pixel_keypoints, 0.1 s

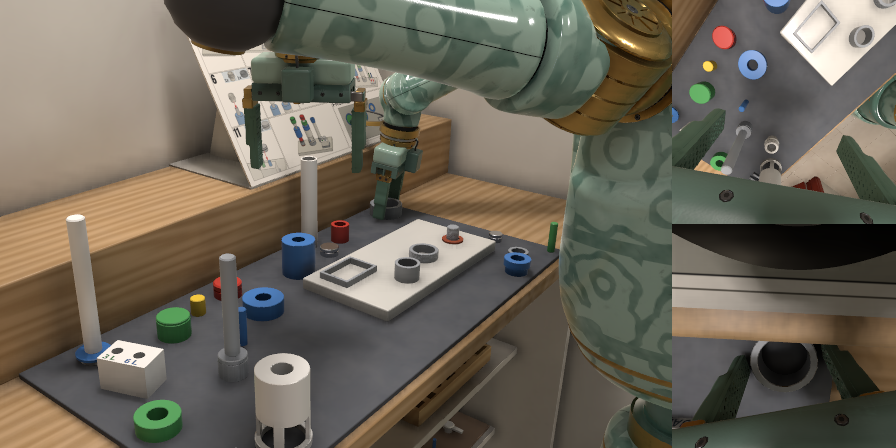R 92 -35 1298, -13 90 42, 38 -34 86, 70. L -35 -77 845, 1 92 39, 99 5 -15, 110. Base. Camera 483, 1 -93 -38

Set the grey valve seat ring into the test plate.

R560377500545476514554463487 L467249500 B500500500
